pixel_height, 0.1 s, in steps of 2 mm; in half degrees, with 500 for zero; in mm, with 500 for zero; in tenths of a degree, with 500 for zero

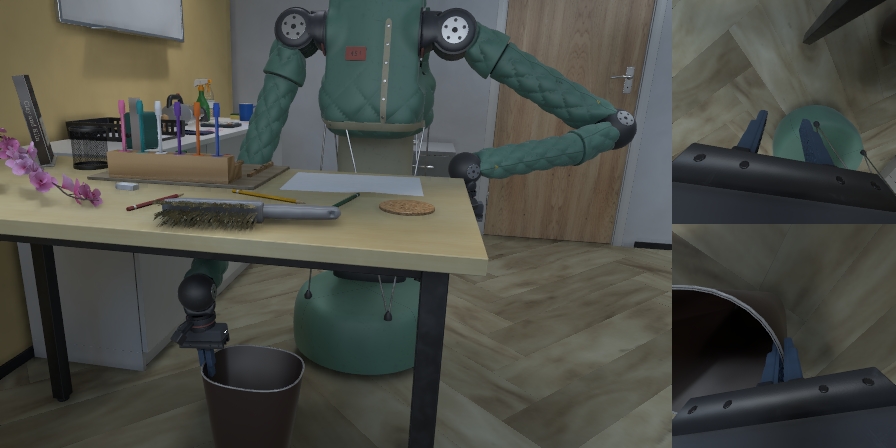R -297 694 1095, 9 100 -1, -98 9 16, 3. L 345 422 1316, 0 100 0, -98 0 18, 46. Base. Camera 958, 1 27 96, 100 -2 0

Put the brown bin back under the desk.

R208370133500500499497 L457243268500500500500 B500500500
